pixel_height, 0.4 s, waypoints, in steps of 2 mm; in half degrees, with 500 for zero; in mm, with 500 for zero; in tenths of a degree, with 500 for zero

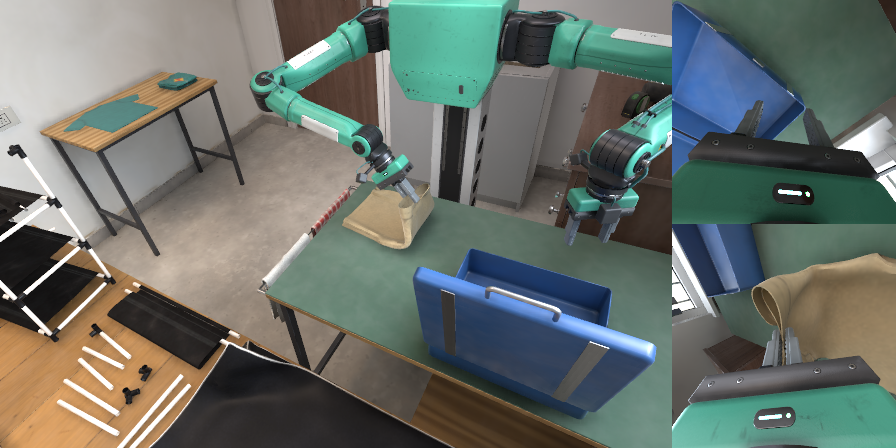R 135 713 908, 55 74 -38, -62 67 41, 7. L 464 646 637, 1 100 1, 100 -1 -1, 60. Base. Camera 1610, -7 65 76, 99 11 0

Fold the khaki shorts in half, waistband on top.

R401193453490499484499 L585236482 B500500500
